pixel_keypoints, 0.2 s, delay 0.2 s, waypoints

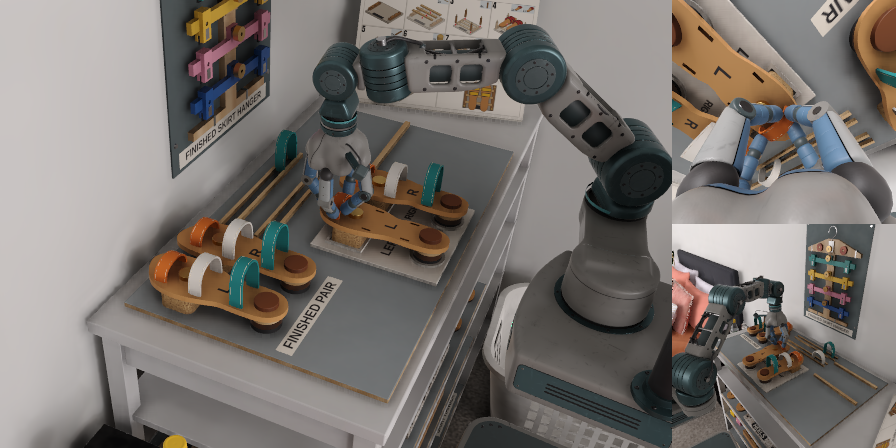R 2 -35 1394, -1 76 65, -91 -27 30, 15, tips 0 -16 156, 15 0 159, 0 18 157, -49 0 156. Base. Camera 876, 6 -81 -59

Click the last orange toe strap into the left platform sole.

R501384501513475499487464502t500489498i507500500m500506499r484500500 B500500500
